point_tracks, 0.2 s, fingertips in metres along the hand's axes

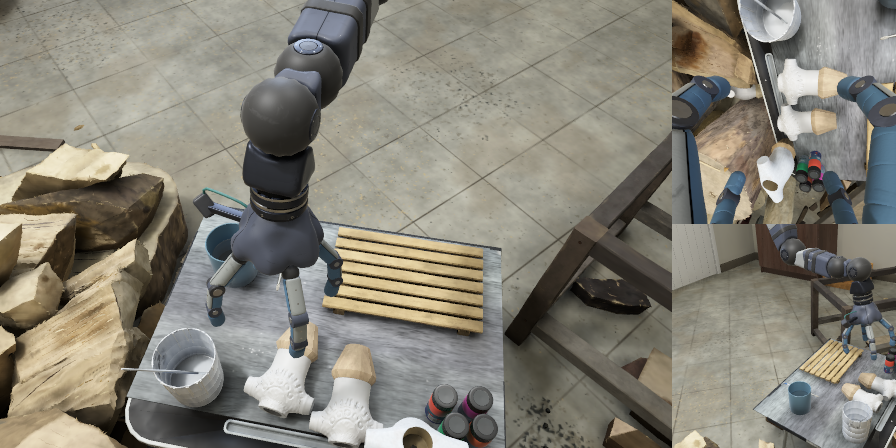R -73 95 620, -9 77 63, 92 -19 36, 128, tips 0 -72 147, 72 0 147, 0 72 147, -72 0 147. Base. Camera 815, 1 -60 -80
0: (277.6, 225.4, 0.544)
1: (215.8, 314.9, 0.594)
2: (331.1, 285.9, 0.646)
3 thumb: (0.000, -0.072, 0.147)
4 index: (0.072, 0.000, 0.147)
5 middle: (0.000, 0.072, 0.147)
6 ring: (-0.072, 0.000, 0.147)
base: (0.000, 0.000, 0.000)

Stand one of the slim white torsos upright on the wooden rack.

0: (277.0, 243.7, 0.557)
1: (218.0, 334.3, 0.598)
2: (323.0, 305.0, 0.656)
3 thumb: (0.000, -0.067, 0.147)
4 index: (0.068, 0.000, 0.147)
5 middle: (0.000, 0.068, 0.147)
6 ring: (-0.068, 0.000, 0.147)
